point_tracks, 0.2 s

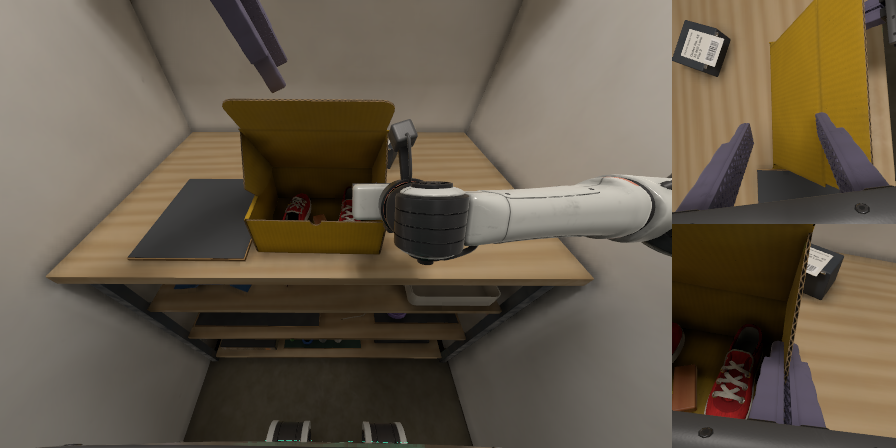R 91 -71 461, 1 -26 96, 100 -1 -2, 2. L -92 -238 341, 36 46 82, 8 85 -51, 66. Base. Camera 1265, 0 -69 -72
0: (393.0, 197.1, 0.345)
1: (373.7, 188.3, 0.461)
2: (384.5, 188.2, 0.461)
10: (211.5, -46.3, 0.244)
11: (273.3, 81.7, 0.319)
12: (276.3, 53.8, 0.363)
base: (0.000, 0.000, 0.000)

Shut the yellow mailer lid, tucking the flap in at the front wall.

0: (392.9, 197.1, 0.346)
1: (373.6, 188.4, 0.462)
2: (384.5, 188.2, 0.461)
10: (235.9, -36.6, 0.244)
11: (288.0, 91.1, 0.316)
12: (294.6, 62.8, 0.361)
